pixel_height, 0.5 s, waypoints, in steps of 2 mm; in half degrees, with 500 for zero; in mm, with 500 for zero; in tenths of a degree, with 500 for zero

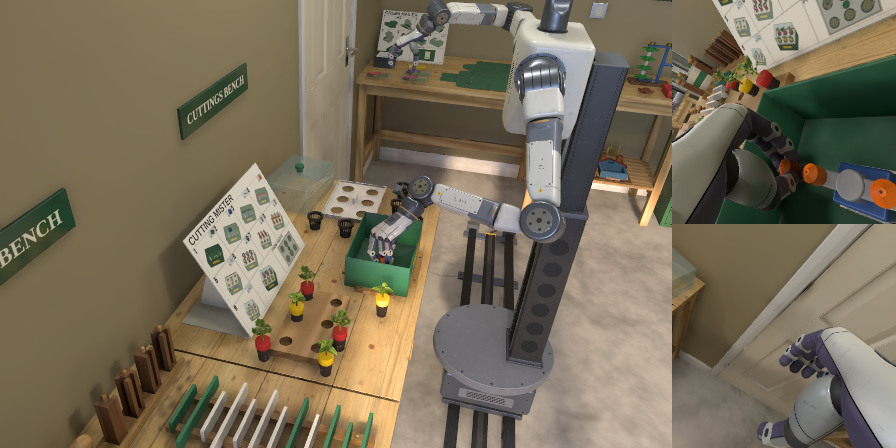R 266 591 2016, 0 100 0, -97 0 26, 65, tips 15 7 125, 21 87 125, 4 87 125, -12 88 122, -27 88 109. L 149 898 1219, -4 98 -20, 90 12 42, 8, tips 14 -35 123, 24 -57 125, 5 -60 125, -10 -43 56, -22 -42 51. Base. Camera 1771, 1 54 84, 100 -2 0

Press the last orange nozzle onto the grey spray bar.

R402065590500500500500t500500500i500500500m500500500r500500500l500502500 L381256439500500499492t503480493i497511496m500511495r500501500l501500500 B500500500
